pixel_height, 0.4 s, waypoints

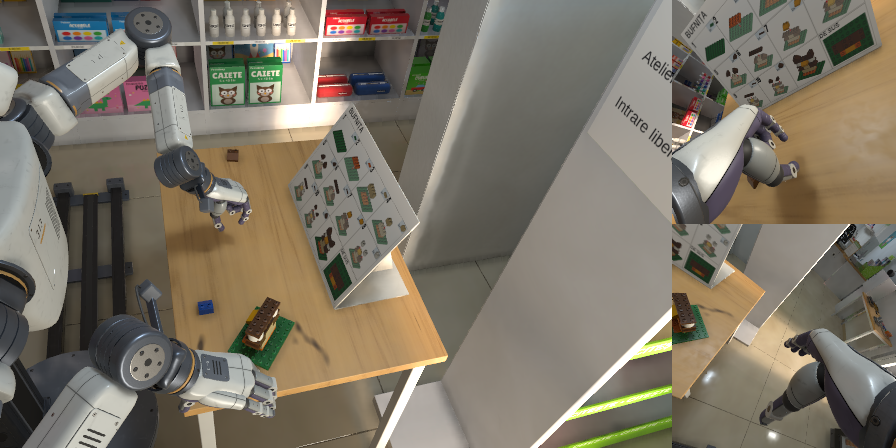R -67 769 357, 0 100 0, 97 0 25, 96, tips 15 -12 123, 21 106 124, 4 106 125, -13 107 122, -28 104 102. L -127 943 867, 1 100 -1, -86 0 -51, 21, tips 16 -21 124, 16 -70 125, 7 -44 73, -10 -40 65, -21 -39 59. Base. Camera 1035, 9 72 68, 99 -12 0

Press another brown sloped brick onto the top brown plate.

R225397267500500500500 L219195065501446501503t500501500i500495500m500500501r500500501l500500501 B500500500
